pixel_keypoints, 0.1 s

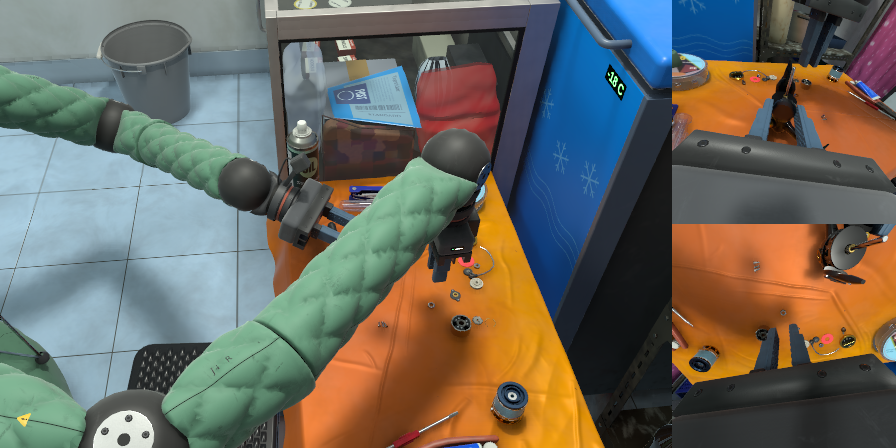R 153 66 971, 0 69 72, -16 -71 68, 16. L 38 22 1048, 91 42 -6, -36 67 -65, 30. Camera 1336, 0 -70 -72

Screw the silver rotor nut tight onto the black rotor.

R607505527601599524594572523 L456473500518532504526507497
